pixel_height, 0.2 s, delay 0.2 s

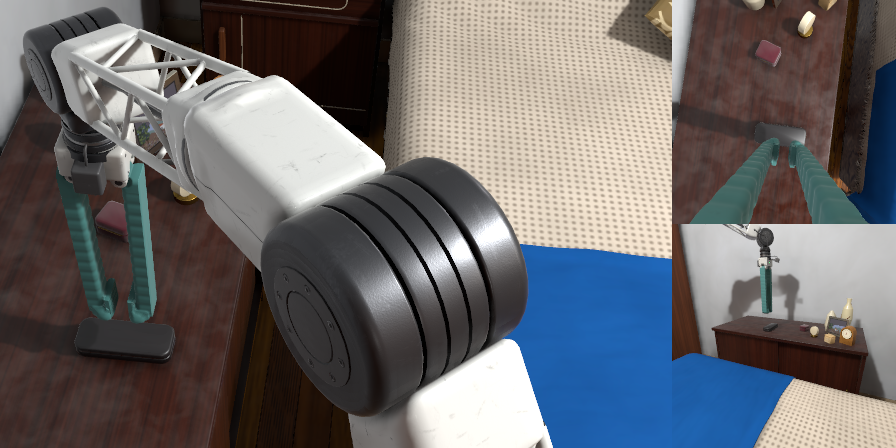R -224 1014 750, -1 100 1, 100 1 -7, 19. Camera 1154, 5 75 66, 100 -6 0

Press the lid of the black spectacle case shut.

R129295183499500499550
